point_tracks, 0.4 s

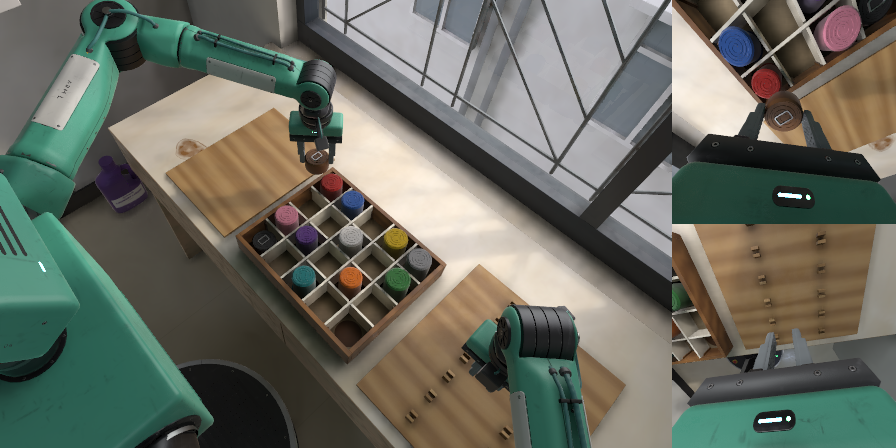R 242 248 732, -3 53 84, 69 62 -37, 25. L -44 -153 1033, -2 53 85, -100 -4 0, 54. Base. Camera 935, 2 -53 -85
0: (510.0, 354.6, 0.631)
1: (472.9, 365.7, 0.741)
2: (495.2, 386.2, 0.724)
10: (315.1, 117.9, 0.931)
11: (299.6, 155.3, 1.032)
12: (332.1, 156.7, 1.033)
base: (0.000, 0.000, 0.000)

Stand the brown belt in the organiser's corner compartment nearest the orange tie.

0: (509.8, 354.8, 0.631)
1: (472.8, 365.9, 0.740)
2: (495.1, 386.4, 0.724)
10: (324.3, 155.0, 0.878)
11: (309.3, 190.9, 0.980)
12: (338.9, 192.1, 0.980)
